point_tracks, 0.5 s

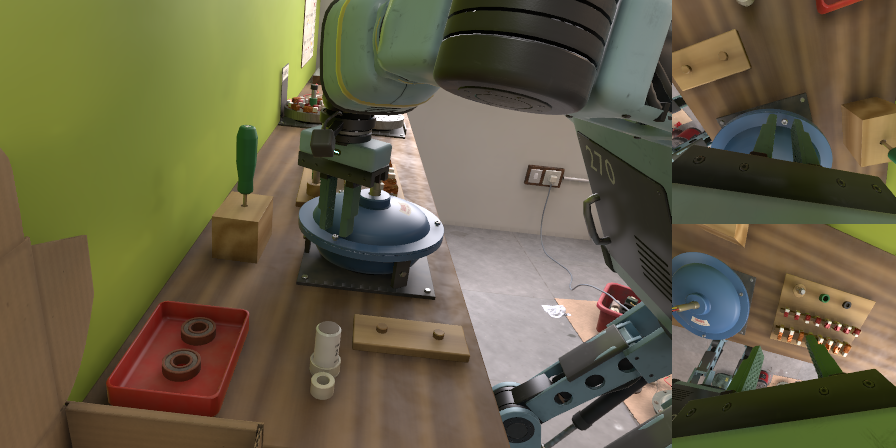R 53 -272 901, -8 91 41, -46 -40 79, 60. L 1 -1 692, -10 90 42, -83 -31 46, 22. Base. Camera 387, 9 -90 -42
0: (372.5, -4.5, 0.851)
1: (376.6, 73.3, 0.869)
2: (353.6, 65.9, 0.932)
10: (345.0, 136.3, 0.641)
11: (323.0, 217.5, 0.701)
12: (348.5, 226.9, 0.682)
base: (0.000, 0.000, 0.000)

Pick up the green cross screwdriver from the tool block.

0: (320.2, -9.3, 0.760)
1: (335.3, 77.3, 0.792)
2: (294.1, 69.4, 0.828)
10: (367.4, 60.9, 0.568)
11: (340.5, 158.7, 0.628)
12: (369.7, 167.4, 0.609)
